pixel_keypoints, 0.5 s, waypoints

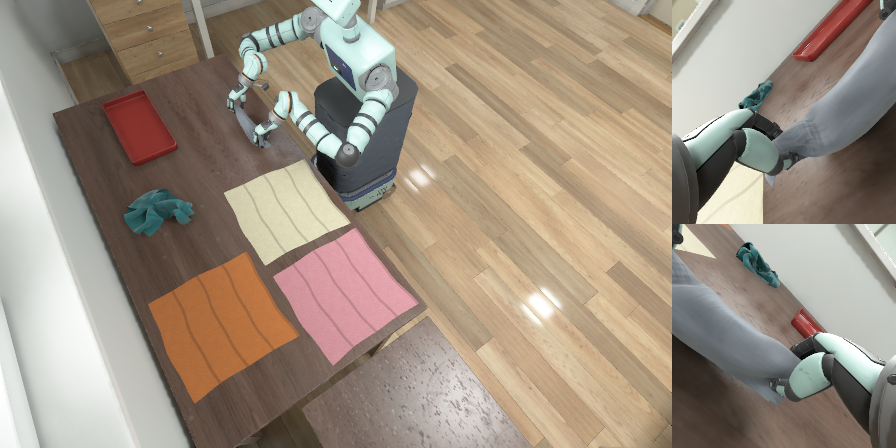R -404 -465 1519, -13 59 80, -81 40 -43, 6, tips 12 29 103, 18 49 104, 4 47 105. L -290 -320 1443, -19 51 84, 81 -40 43, 2, tips 14 -32 103, 18 -45 104, 4 -47 104. Base. Camera 1965, 5 -49 -87

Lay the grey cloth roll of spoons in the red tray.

R399291498403328496400329499t502507498i500497499m500497499 L426341496426376494424376497t500495498i499504498m500502499
